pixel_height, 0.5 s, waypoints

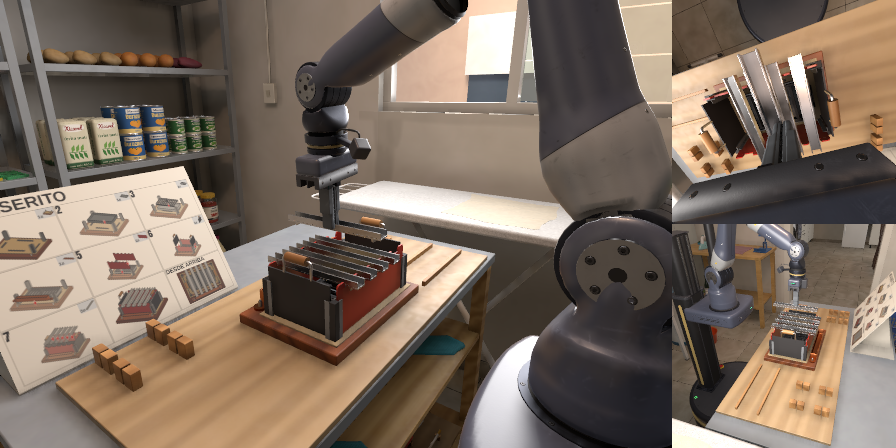R -12 217 677, 3 100 6, -58 7 -81, 2. Base. Camera 427, 0 31 95, 100 1 0

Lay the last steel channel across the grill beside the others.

R356223174494500504498 B500500500
